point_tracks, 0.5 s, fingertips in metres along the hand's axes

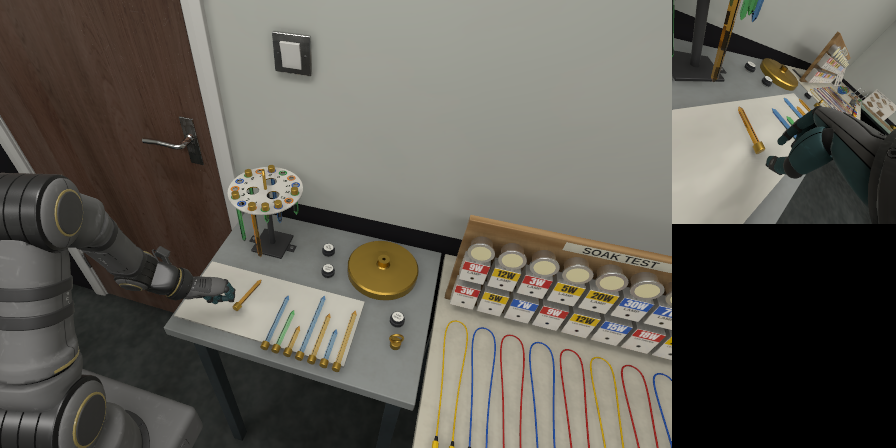R -256 172 940, 8 57 82, 99 -12 -1, 12, tips 13 22 104, 13 56 105, 5 37 62. Base. Camera 847, 1 -72 -69
0: (203.9, 273.9, 0.842)
1: (214.9, 299.6, 0.940)
2: (228.6, 298.1, 0.940)
3 thumb: (0.013, 0.022, 0.104)
4 index: (0.013, 0.056, 0.105)
5 middle: (0.005, 0.037, 0.062)
base: (0.000, 0.000, 0.000)

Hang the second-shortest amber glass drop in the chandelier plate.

0: (188.9, 290.2, 0.841)
1: (217.1, 301.1, 0.951)
2: (227.5, 305.6, 0.937)
3 thumb: (0.013, 0.023, 0.104)
5 middle: (0.005, 0.037, 0.063)
